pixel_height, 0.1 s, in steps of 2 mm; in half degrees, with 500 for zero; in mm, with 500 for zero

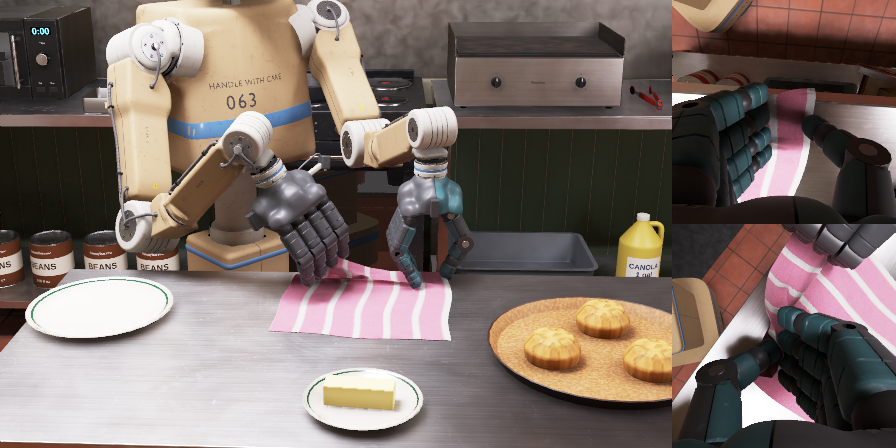R -33 634 1570, 46 89 8, 50 -19 -84, 0, tips 0 -17 180, 43 3 183, 14 3 183, -14 3 183, -43 3 183. L 166 665 1611, 0 100 0, 100 0 3, 38, tips 0 35 180, 43 -28 183, 14 -28 183, -14 -28 183, -43 -28 183. Camera 1592, 0 34 94, 100 1 0

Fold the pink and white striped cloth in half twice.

R322259479500500500501t500522490i500490495m500490495r500490495l500490495 L426267462500500501492t500495500i500505500m500505500r500505500l500505500
